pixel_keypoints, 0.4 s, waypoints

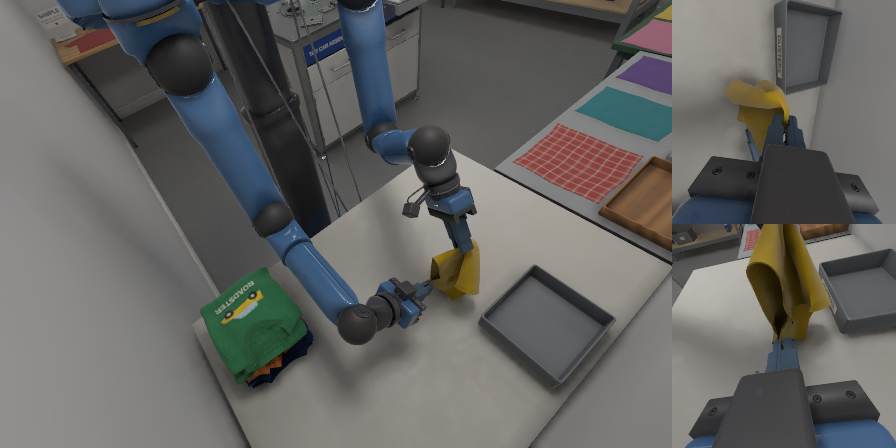R 207 151 753, 75 -17 64, 61 56 -57, 2. L 266 43 683, 41 86 31, 26 21 -94, 8. Base. Camera 796, -16 -61 -78

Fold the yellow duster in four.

R556611461585587468590593473 L607454500628531504622528496 B500500500
